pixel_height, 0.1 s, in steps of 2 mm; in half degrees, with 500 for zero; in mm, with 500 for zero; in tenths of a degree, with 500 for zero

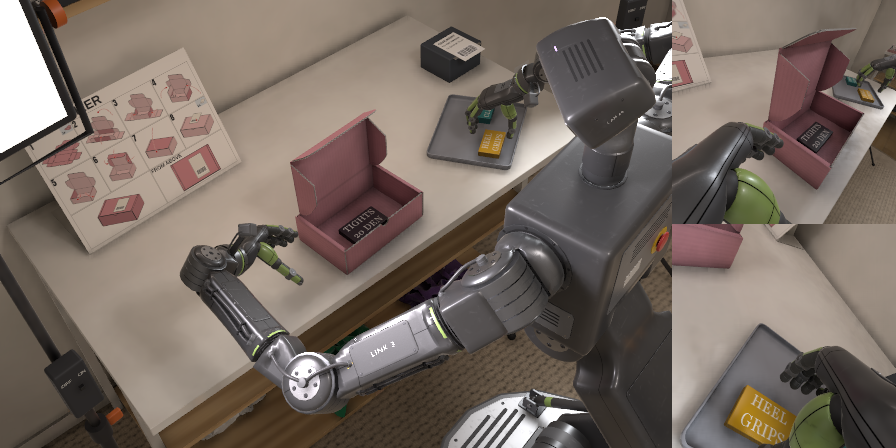R 265 1163 1402, -2 100 1, -94 -3 34, 70, tips 15 5 125, 21 89 126, 4 89 125, -12 90 122, -27 89 109. L -176 1096 982, 73 68 10, 14 -1 -99, 96, tips 16 12 123, 21 -106 124, 4 -106 126, -13 -107 122, -28 -104 102. Base. Camera 2017, -6 72 70, 100 9 0

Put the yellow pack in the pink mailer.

R490138414500500500500t500500500i500500500m500500500r500500500l500502499 L293256461t500500500i500500500m500501500r500499500l500500500 B500500500
